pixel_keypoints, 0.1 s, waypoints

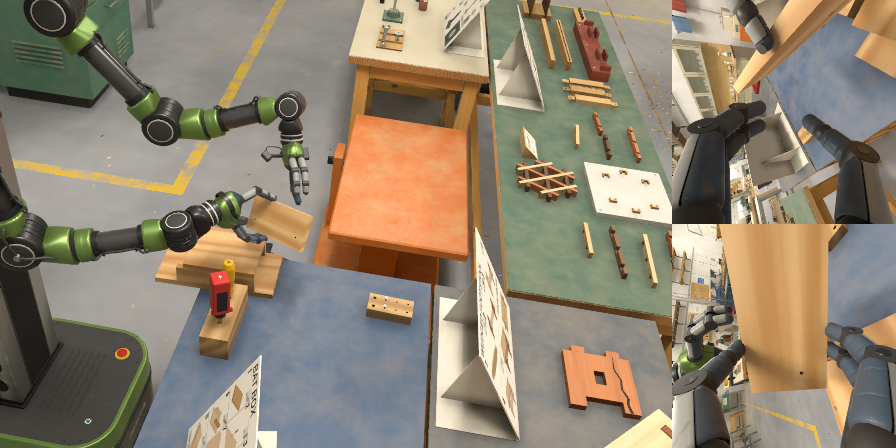R -177 -18 1706, 73 14 66, -29 95 12, 84, tips 0 -50 145, 12 51 146, -12 51 147. L -95 -77 1751, 16 91 -37, -19 40 90, 39, tips 0 29 145, 12 -28 146, -12 -28 147. Base. Camera 2108, 9 -76 -64

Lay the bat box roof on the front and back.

R389477500434463500424513499t500539492i500465496m500465495 L468388483468458488466443482t500500500i500500500m500500500 B500500500
